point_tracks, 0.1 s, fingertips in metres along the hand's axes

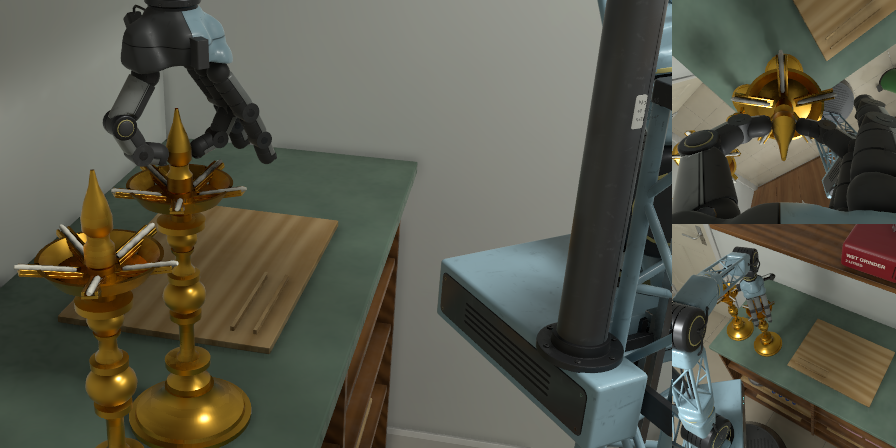R -181 -77 1067, -3 90 43, 81 -23 55, 28, tips 0 -27 157, 30 99 175, 0 24 160, -30 100 175. Base. Camera 756, 3 -90 -43
0: (174.1, 54.4, 1.016)
1: (159.6, 160.3, 1.054)
2: (197.1, 152.4, 1.080)
3 thumb: (0.000, -0.027, 0.157)
4 index: (0.030, 0.099, 0.175)
5 middle: (0.000, 0.024, 0.160)
6 ring: (-0.030, 0.100, 0.175)
base: (0.000, 0.000, 0.000)

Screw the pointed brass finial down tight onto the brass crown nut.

0: (174.1, 54.4, 1.016)
1: (159.1, 163.7, 1.045)
2: (197.0, 149.1, 1.090)
3 thumb: (0.000, -0.034, 0.157)
4 index: (0.030, 0.113, 0.166)
5 middle: (0.000, 0.032, 0.159)
6 ring: (-0.030, 0.113, 0.166)
